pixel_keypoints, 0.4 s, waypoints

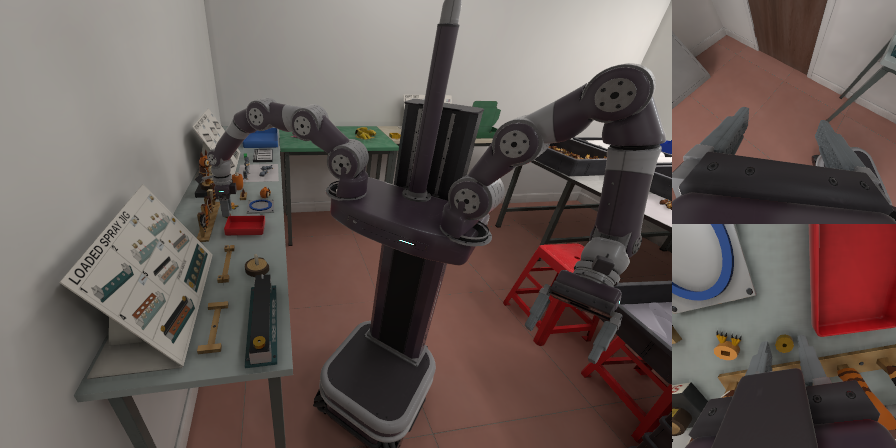R -437 -53 1275, -5 86 51, 15 51 -85, 39. L 419 214 595, -56 82 -12, -61 -30 73, 94. Base. Camera 650, 4 -86 -51

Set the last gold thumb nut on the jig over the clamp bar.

R388442505393478505391489505 L751588500 B500500500
